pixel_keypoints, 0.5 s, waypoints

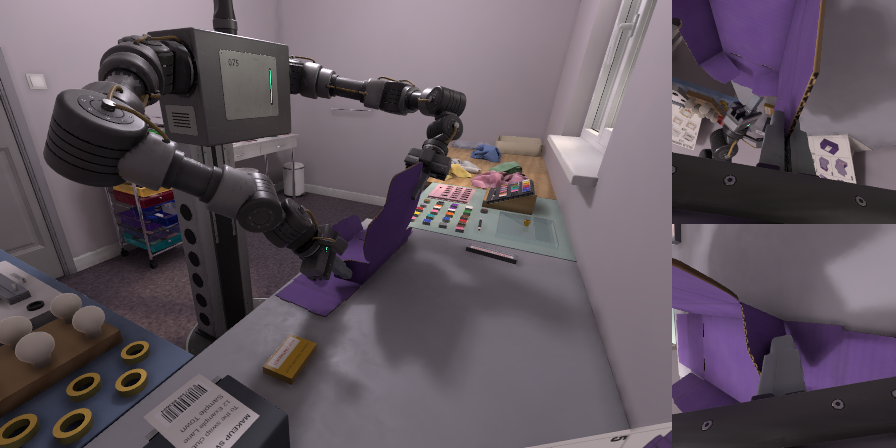R 22 113 736, 57 55 61, -21 82 -54, 0. L 199 -78 831, -47 85 -22, 84 36 -42, 2. Base. Camera 1197, 2 -92 -39

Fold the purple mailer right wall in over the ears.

R497501628527553563525560558 L594399502579456501574453497 B500500500
